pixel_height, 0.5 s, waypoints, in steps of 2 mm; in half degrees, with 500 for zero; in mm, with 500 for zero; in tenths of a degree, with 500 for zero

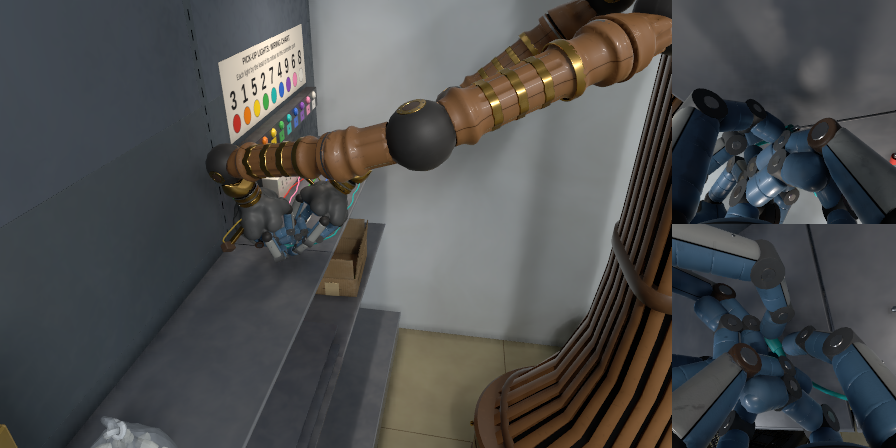R -134 613 1025, -64 75 -14, 74 66 14, 0, tips 0 21 147, 12 0 177, 0 -22 111, -17 1 180. L -156 617 1019, 29 91 31, -94 33 -10, 0, tips 0 -20 146, 13 1 159, 1 24 108, -13 0 160. Base. Camera 1641, -2 48 88, 100 5 0

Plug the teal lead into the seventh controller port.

R292245513501500500500t500512481i506500502m500497502r500499500 L284246512499500500500t500496495i496500497m499501503r503500498 B500500500
